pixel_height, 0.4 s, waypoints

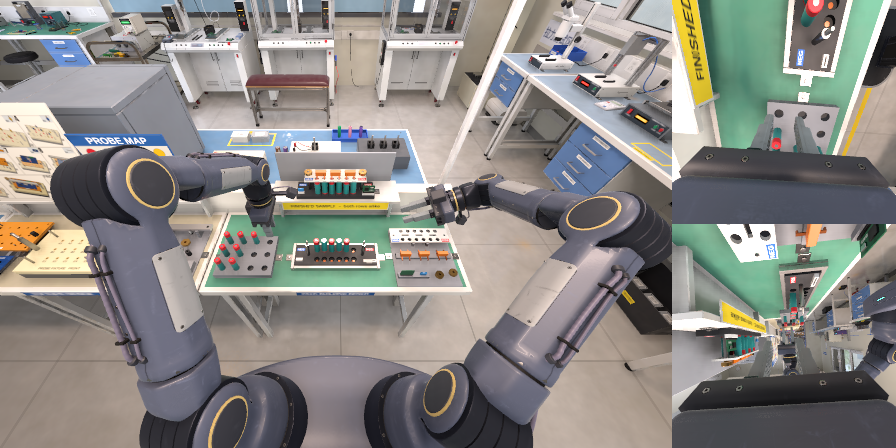R 207 532 484, -91 42 0, 0 0 -100, 32. L -205 592 477, 0 100 0, 0 0 -100, 30. Base. Head 0 50. Camera 697, 0 77 64, 100 0 0

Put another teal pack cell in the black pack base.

R405213165 L251229089500500500500 B500500500
